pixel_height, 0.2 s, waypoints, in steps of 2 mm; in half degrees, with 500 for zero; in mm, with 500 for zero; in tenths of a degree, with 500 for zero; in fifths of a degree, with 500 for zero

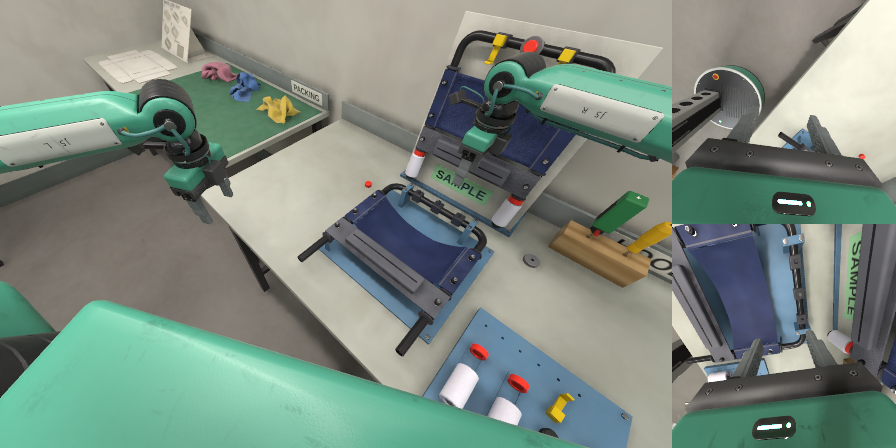R 309 393 476, 0 100 0, 70 0 71, 64. L -258 402 381, 0 100 0, 27 0 96, 72. Base. Head 15 51. Camera 1452, 0 78 63, 100 0 0

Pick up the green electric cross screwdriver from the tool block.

R491171539499500500500 L216203525 B500500500
